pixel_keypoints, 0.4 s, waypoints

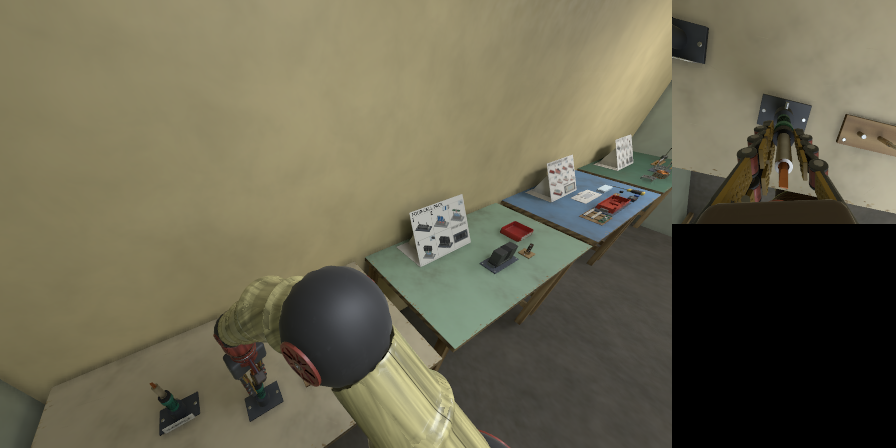R -236 465 713, 0 82 57, 69 -41 59, 26. Base. Camera 933, 0 -82 -57

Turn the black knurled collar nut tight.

R412703500417732520424734480 B500500500
